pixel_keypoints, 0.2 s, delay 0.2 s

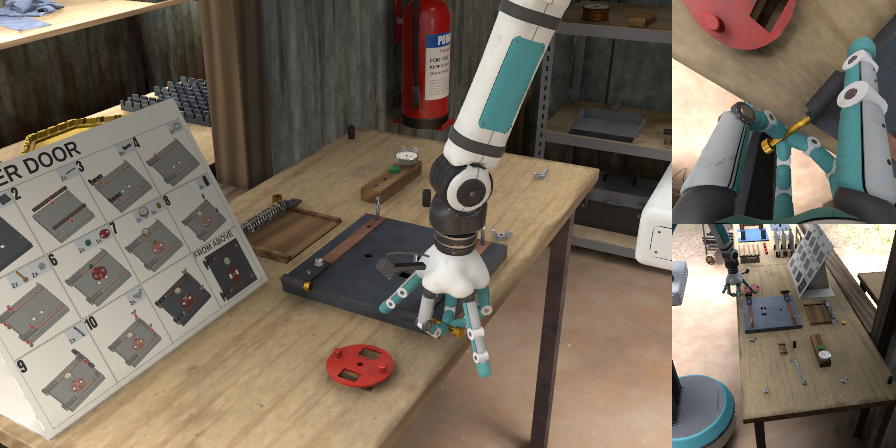R 168 161 1169, 0 87 49, 75 -32 57, 5, tips 0 -10 132, 100 -33 140, 7 8 132, -7 9 132, -98 -32 142. Base. Camera 704, -3 -90 -44

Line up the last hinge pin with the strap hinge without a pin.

R615563503605666504614658501t500507494i501500500m493496495r506494494l498499499 B500500500
